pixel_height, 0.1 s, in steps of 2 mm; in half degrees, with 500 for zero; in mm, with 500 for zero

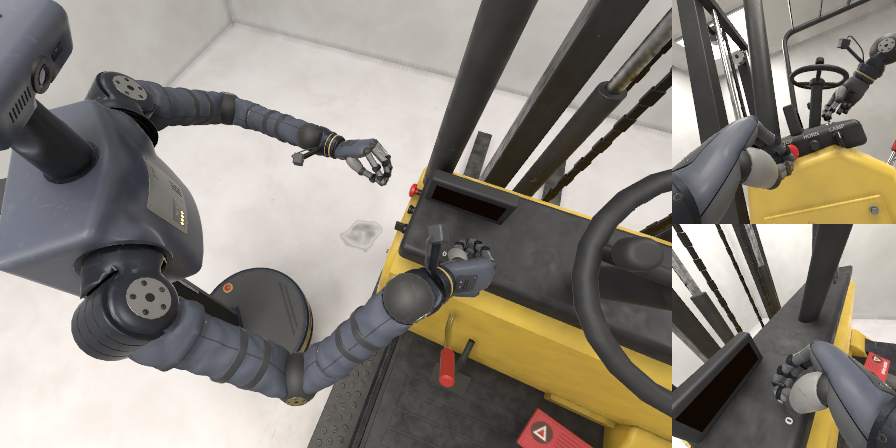R 232 576 246, 22 62 76, 96 0 -27, 0, tips 16 39 124, 24 55 125, 6 53 125, -10 43 56, -22 42 51. L 84 633 448, 63 50 -59, -58 81 7, 0, tips 15 -41 123, 21 -51 126, 4 -50 124, -12 -51 122, -27 -53 109. Camera 1766, -4 89 46, 100 4 0

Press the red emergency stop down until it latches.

R465245595500503500500t505531484i496482492m499485491r500499500l500500501 L382179567t501497499i500502499m500501500r500499500l500500500
